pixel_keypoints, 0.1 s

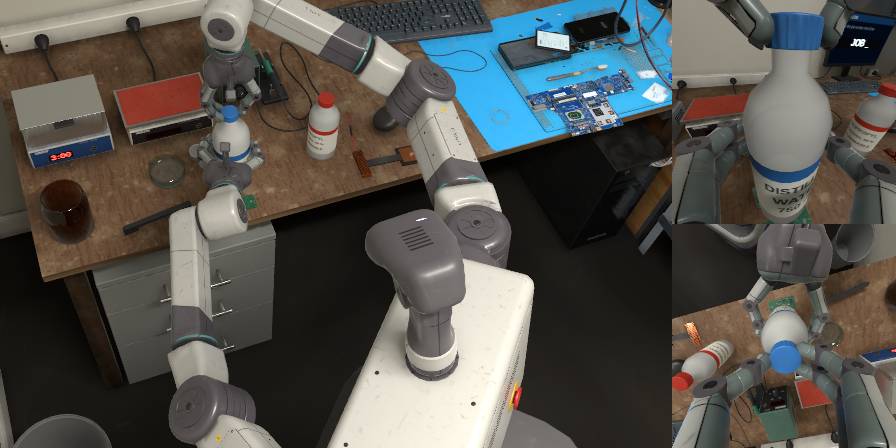R -204 -220 1526, -8 56 83, -98 10 -17, 23, tips 0 -20 145, 12 21 146, -12 19 146. L -214 -160 1604, -5 -62 78, 100 2 8, 69, tips 0 46 145, 12 -40 147, -12 -40 148. Camera 1401, 8 -56 -82

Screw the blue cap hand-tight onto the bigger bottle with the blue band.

R392261499401328498387329499t500530486i500475489m500476489 L391432500421382501367380499t500509500i500489499m500488499
